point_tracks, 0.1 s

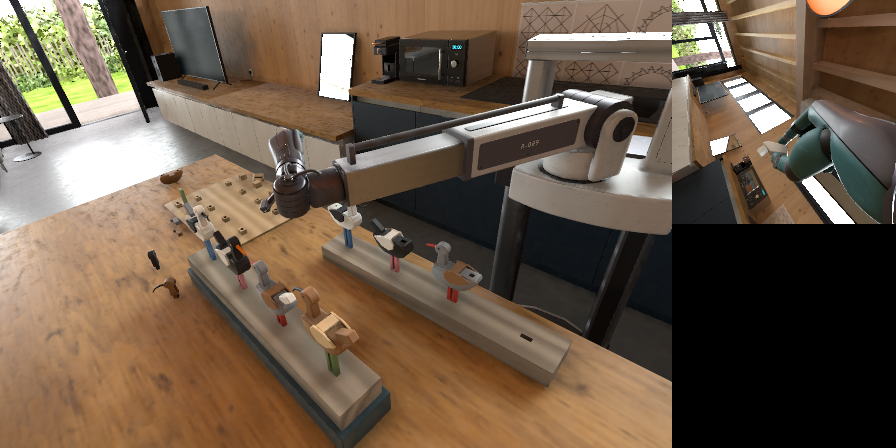R -106 -183 913, 24 -19 95, -49 -87 -5, 0, tips 15 36 122, 16 63 122, 7 34 78, -8 29 70, -17 31 63. Base. Camera 1541, -11 -83 -54
0: (273.0, 149.6, 0.798)
1: (294.4, 153.1, 0.913)
2: (290.4, 146.0, 0.912)
3: (0.015, 0.036, 0.122)
4: (0.016, 0.063, 0.122)
5: (0.007, 0.034, 0.078)
6: (-0.008, 0.029, 0.070)
7: (-0.017, 0.031, 0.063)
base: (0.000, 0.000, 0.000)

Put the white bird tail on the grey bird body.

0: (273.0, 149.7, 0.797)
1: (294.4, 153.2, 0.912)
2: (290.4, 146.1, 0.911)
3: (0.016, 0.041, 0.120)
4: (0.016, 0.058, 0.121)
6: (-0.008, 0.029, 0.068)
7: (-0.016, 0.031, 0.064)
base: (0.004, 0.064, -0.002)
